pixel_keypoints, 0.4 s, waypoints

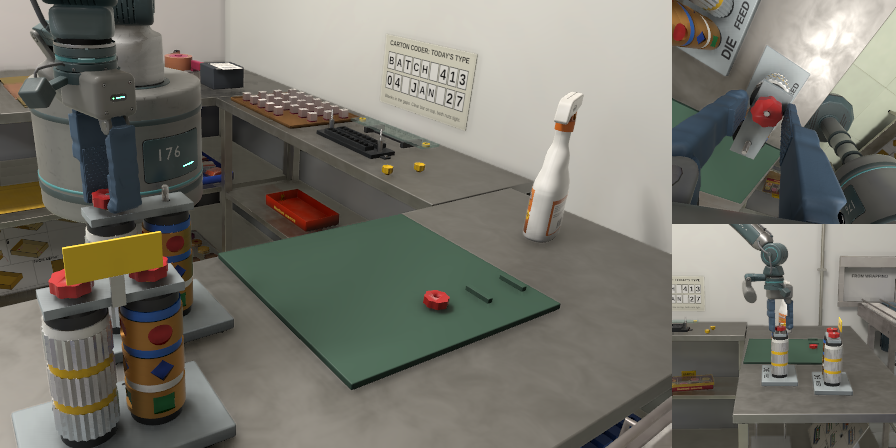R -283 -39 738, -6 91 41, -75 -31 58, 45. Camera 477, 7 -91 -41

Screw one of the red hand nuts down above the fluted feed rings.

R253303489285461503240446477
